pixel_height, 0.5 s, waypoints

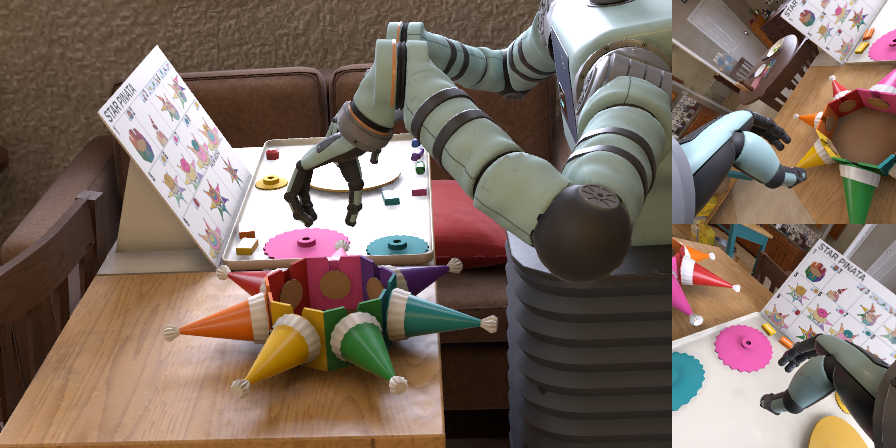R -6 601 1740, 2 97 -23, -99 0 -10, 43, tips 12 12 105, 18 67 105, 3 68 105. L -40 493 1229, 0 100 0, 95 0 -31, 36, tips 13 -15 105, 18 -64 105, 3 -64 105. Base. Camera 716, -3 38 92, 100 7 0

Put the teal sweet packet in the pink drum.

R388172056527501502501t500500500i500500500m500499500 L329214224500500500500t500501500m500500500 B500500500
